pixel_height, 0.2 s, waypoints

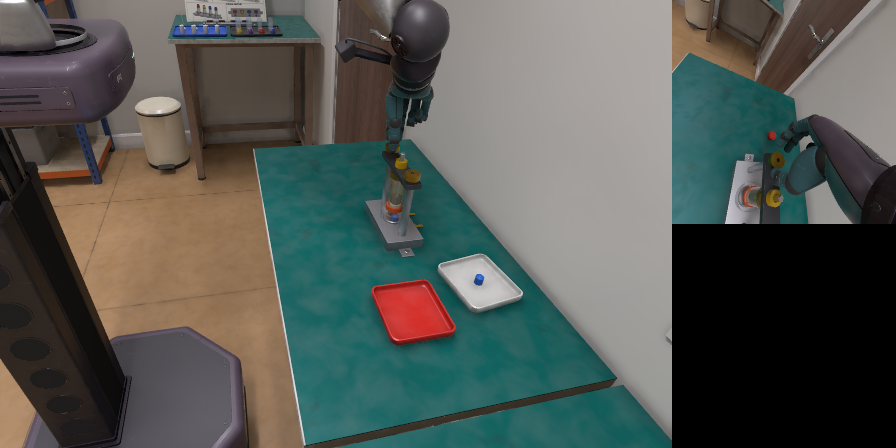R 121 323 710, 0 100 0, 17 0 98, 31, tips 15 24 124, 24 70 125, 7 70 125, -10 40 66, -21 39 60. Base. Camera 485, 3 59 81, 100 -5 0

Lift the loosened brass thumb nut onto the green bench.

R393138163500577500500t500500500i499500500m500500500r500500500l500500500 B500500500
